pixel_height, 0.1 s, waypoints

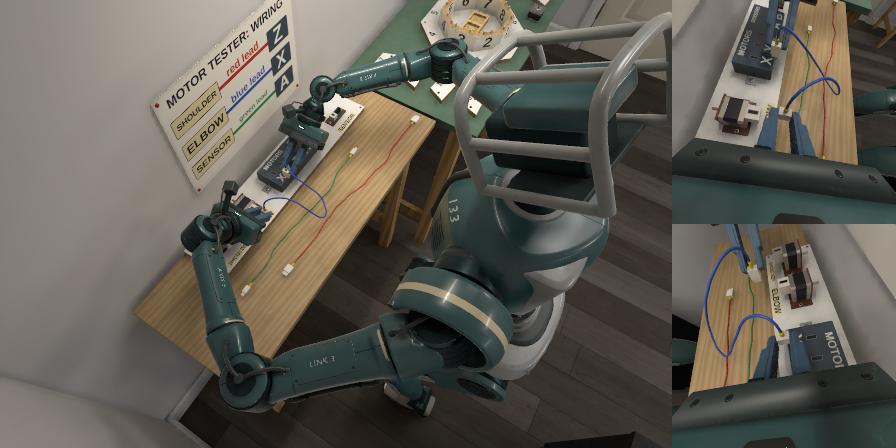R -120 919 660, -42 65 -64, -84 -1 54, 17. L -175 906 517, 41 68 61, 83 -1 -55, 17. Base. Camera 1007, 0 88 48, 100 0 0

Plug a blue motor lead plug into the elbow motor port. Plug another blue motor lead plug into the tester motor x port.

R277162084500500500483 L250206097500500500483 B500500500
